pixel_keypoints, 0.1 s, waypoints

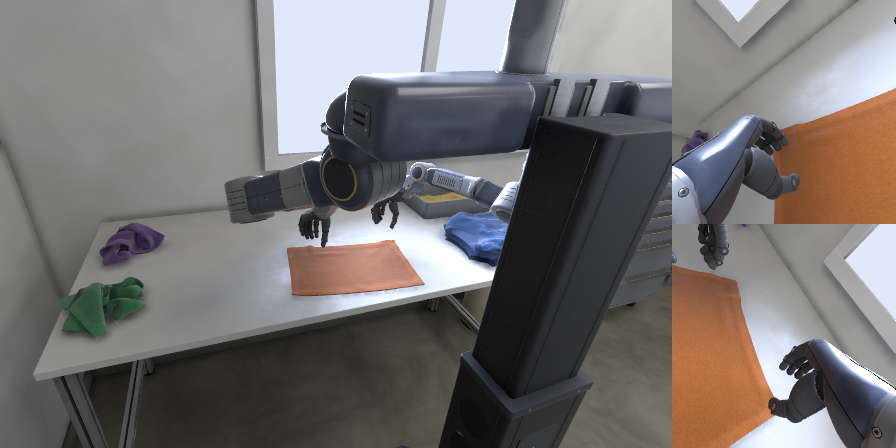R 173 -5 1318, -3 90 44, -81 -28 52, 44, tips 15 17 124, 21 76 125, 4 77 125, -12 77 122, -28 79 109. L -55 48 1191, -3 89 45, 47 41 -78, 45, tips 15 -17 124, 21 -77 125, 4 -77 125, -13 -77 122, -28 -79 109. Base. Camera 1491, 4 -89 -46

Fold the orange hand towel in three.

R548452486555503488535496487t500500500i500500500m500501501r500500500l500500500 L494477471497535475489523469t500500500i500500500m500500500r500500499l500500500 B500500500
